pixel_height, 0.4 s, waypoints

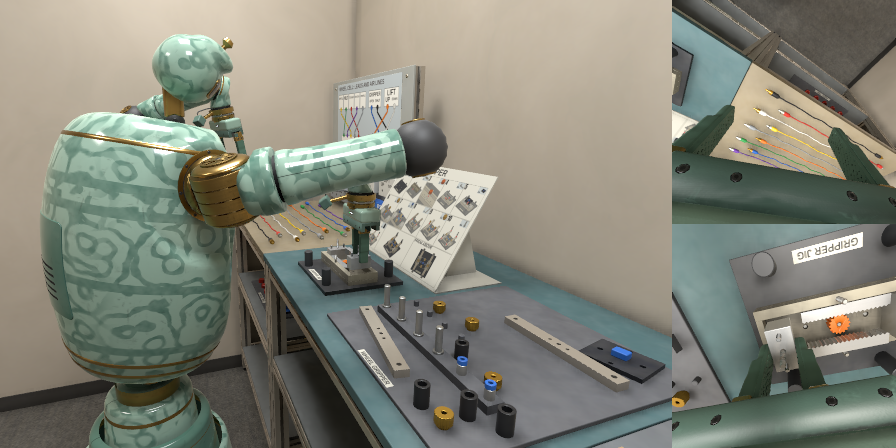R 60 314 969, 1 100 0, -35 0 94, 27. L -304 115 1270, 16 98 13, -65 0 76, 110. Base. Camera 388, 0 24 97, 100 0 0

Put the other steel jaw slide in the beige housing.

R359255073501500501473 L233159273
